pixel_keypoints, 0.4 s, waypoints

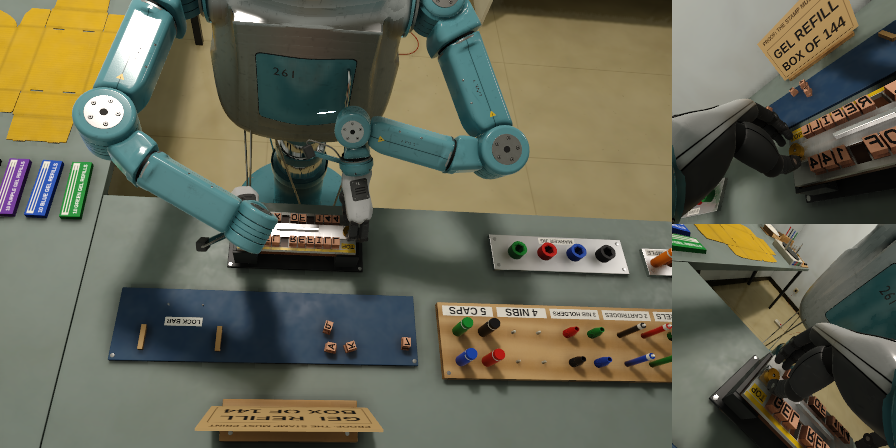R -187 -3 1018, -10 43 90, -14 -90 42, 26, tips 15 26 124, 24 68 126, 6 68 126. L 30 5 1038, -9 48 87, -30 -85 43, 26, tips 15 -26 124, 24 -67 125, 6 -67 125. Base. Camera 1017, 10 -45 -89

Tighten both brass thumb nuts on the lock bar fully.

R406457506414512507405485503t500500500i500499499m500500500 L520459504507489504518519504t500500499i500500500m500500500
